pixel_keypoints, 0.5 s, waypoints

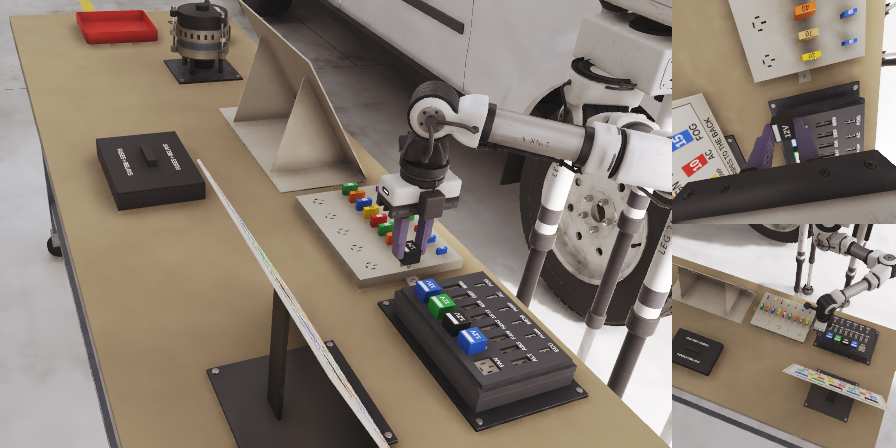R 111 35 1095, -9 84 53, 91 -15 40, 27. Base. Camera 687, 9 -85 -52

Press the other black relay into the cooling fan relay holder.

R657518380632632391645628382
